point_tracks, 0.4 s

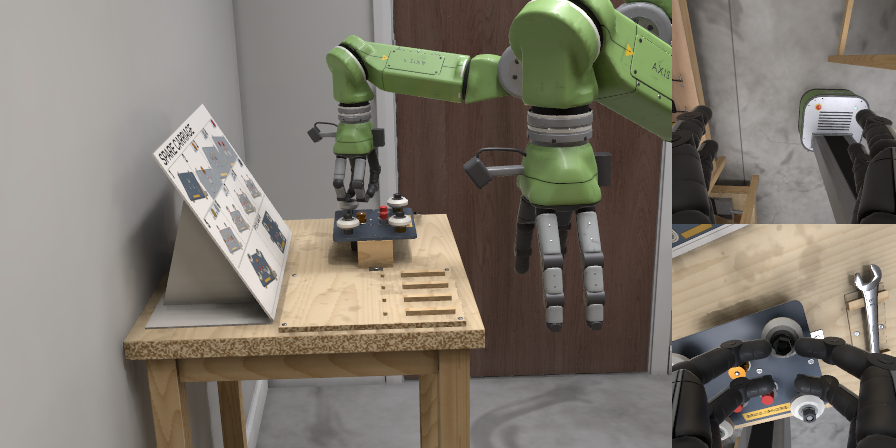R 41 -43 1583, 5 95 30, 32 -30 90, 18, tips 18 -17 130, 18 17 131, -18 16 131, -18 -17 130. L 219 63 858, 5 95 30, 1 -30 95, 126, tips 18 74 147, 18 -74 147, -18 -74 147, -18 74 147. Base. Camera 1336, -5 -95 -30
0: (354.6, 135.4, 1.547)
1: (354.4, 202.3, 1.566)
2: (360.3, 196.7, 1.600)
3: (0.018, -0.017, 0.130)
4: (0.018, 0.017, 0.131)
5: (-0.018, 0.016, 0.131)
6: (-0.018, -0.017, 0.130)
10: (557.3, 169.0, 0.822)
11: (538.1, 260.9, 0.928)
12: (573.1, 315.0, 0.788)
13: (0.018, 0.074, 0.147)
14: (0.018, -0.074, 0.147)
15: (-0.018, -0.074, 0.147)
16: (-0.018, 0.074, 0.147)
base: (0.000, 0.000, 0.000)

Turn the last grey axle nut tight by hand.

0: (354.4, 135.6, 1.546)
1: (354.6, 202.0, 1.568)
2: (359.9, 197.3, 1.596)
3: (0.018, -0.013, 0.130)
4: (0.018, 0.013, 0.131)
5: (-0.018, 0.012, 0.131)
6: (-0.018, -0.013, 0.130)
10: (557.2, 169.0, 0.822)
11: (537.9, 260.9, 0.928)
12: (572.8, 315.0, 0.788)
